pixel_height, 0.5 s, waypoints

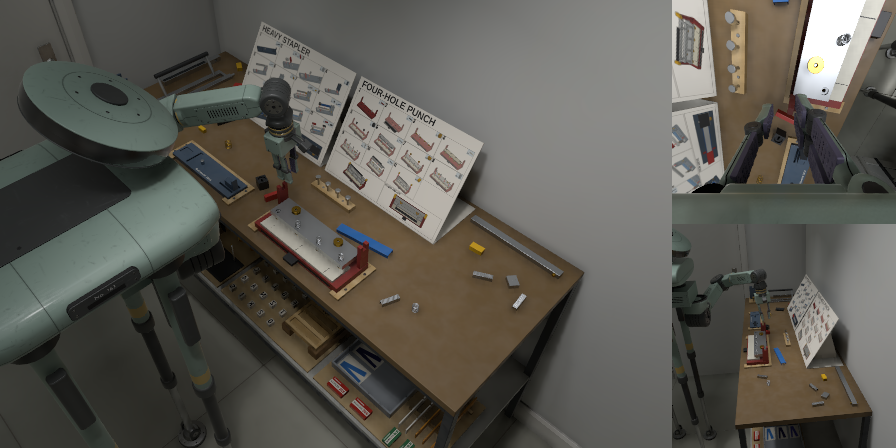R -123 1050 1177, 7 100 7, -58 10 -81, 27. Base. Camera 1201, 0 73 68, 100 0 0

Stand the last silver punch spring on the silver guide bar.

R288170150 B525583500
